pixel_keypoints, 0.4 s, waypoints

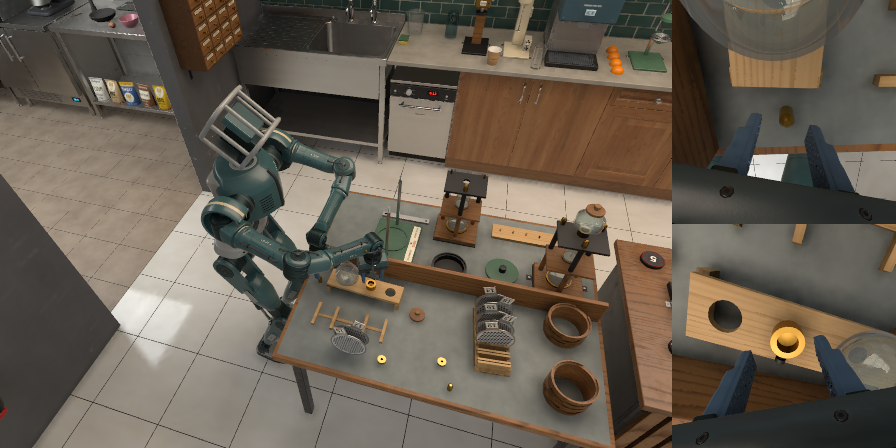R 141 210 1678, 5 69 72, -98 16 -8, 58. L -62 195 1767, 5 69 72, -53 63 -57, 44. Base. Camera 1480, -5 -69 -73

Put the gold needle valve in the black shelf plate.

R535550500 L481553522479589521487573520 B500500500
